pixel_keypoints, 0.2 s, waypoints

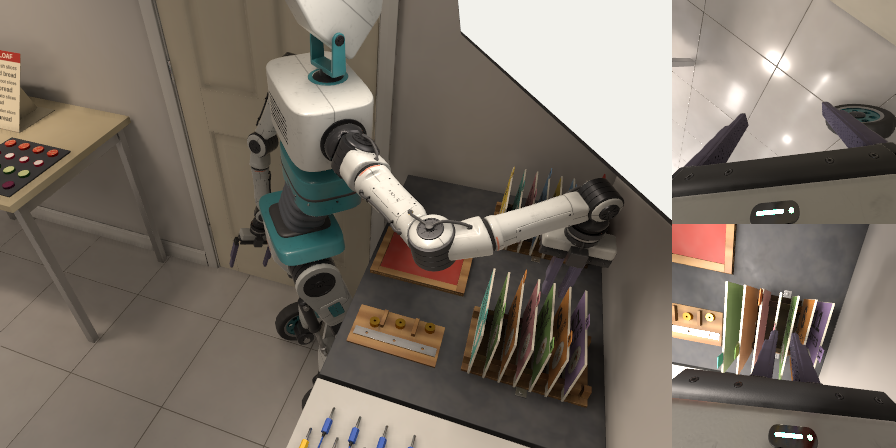R 467 139 1078, 0 70 71, 95 22 -21, 22. L -353 158 2034, -31 78 55, 88 2 47, 128. Base. Camera 1860, -2 -75 -67

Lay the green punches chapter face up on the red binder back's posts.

R740537503711593499732600498 L419523500430556500395557500 B500500500
